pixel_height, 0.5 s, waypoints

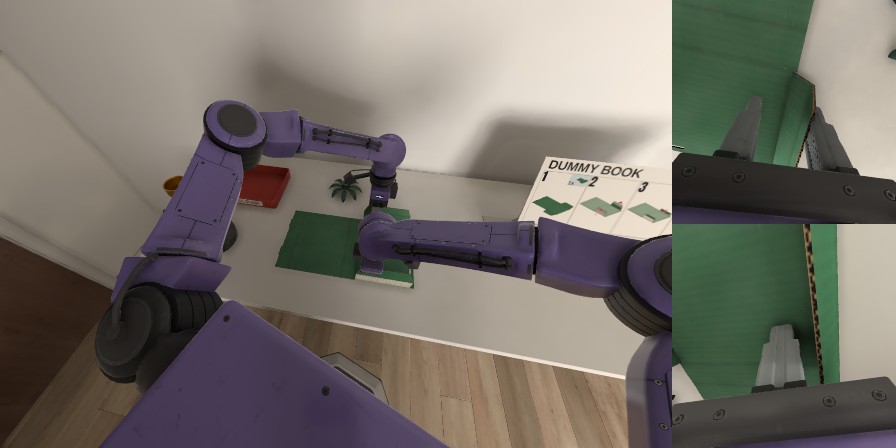R 92 567 291, 4 97 22, -18 23 -96, 0. L 121 538 446, -1 99 -10, 17 10 98, 45. Base. Head 30 53. Camera 582, 0 80 60, 100 0 0

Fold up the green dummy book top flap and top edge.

R368263007500500500500 L373224037484500503499 B500500500
